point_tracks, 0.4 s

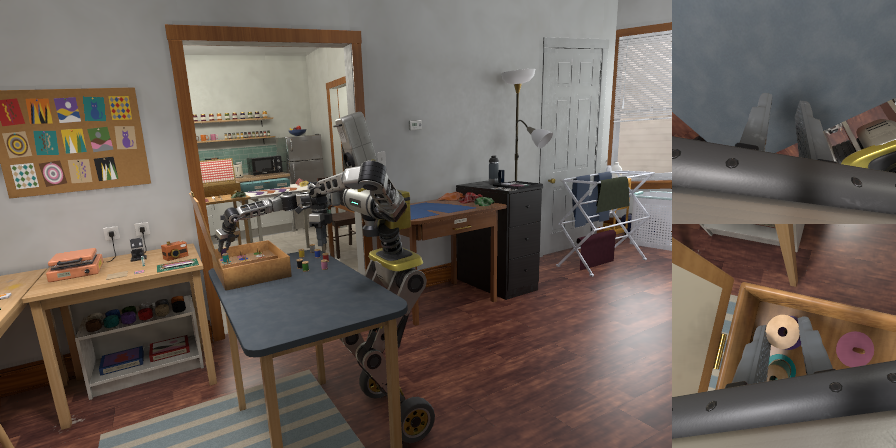R -563 123 2030, -34 78 52, 65 -21 74, 29. L -54 71 1596, 7 97 22, 36 -23 91, 26. Base. Camera 1416, -7 -97 -21
0: (227.4, 229.0, 1.967)
1: (218.4, 248.8, 2.011)
2: (226.7, 246.3, 2.048)
10: (318.9, 211.1, 1.570)
11: (323.5, 239.4, 1.617)
12: (319.0, 242.5, 1.576)
base: (0.000, 0.000, 0.000)

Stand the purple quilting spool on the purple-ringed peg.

0: (227.8, 231.1, 1.969)
1: (219.5, 250.6, 2.017)
2: (226.2, 248.6, 2.047)
